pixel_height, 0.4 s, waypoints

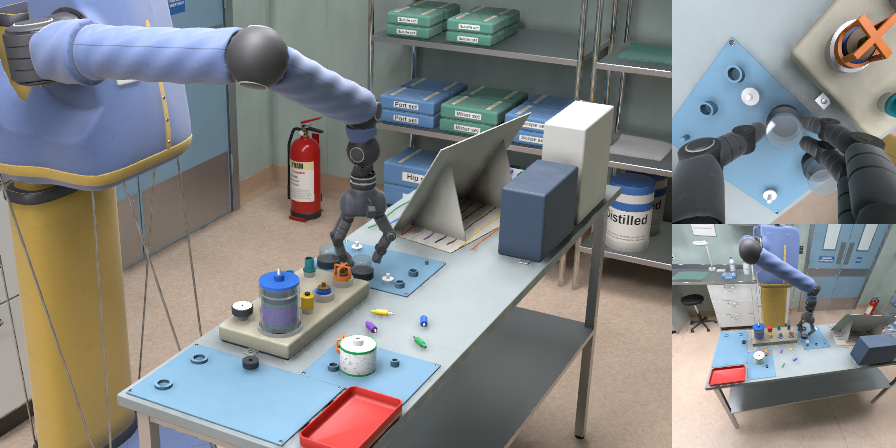R 59 1034 2310, 0 100 0, -99 0 -17, 44, tips 0 -35 176, 15 32 177, -15 32 178. Base. Camera 1052, 0 38 92, 100 0 0

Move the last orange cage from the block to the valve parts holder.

R361255018500500500510t500495500i500506500m500506500 B500500500
